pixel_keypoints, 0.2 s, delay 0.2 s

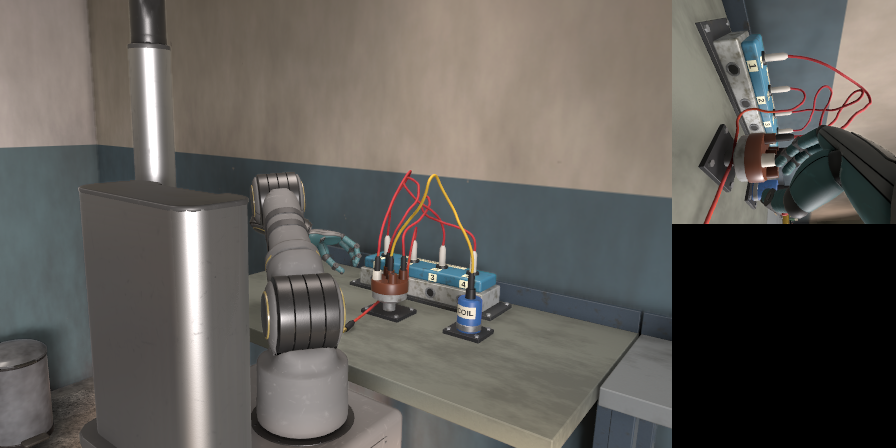R 27 96 1290, 56 79 -24, 79 -42 44, 27, tips 12 20 104, 18 60 105, 4 59 105. Base. Camera 463, 1 -98 -19

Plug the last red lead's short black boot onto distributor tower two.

R488503471498582482519568472t500500500i500500500m500500500 B500500500
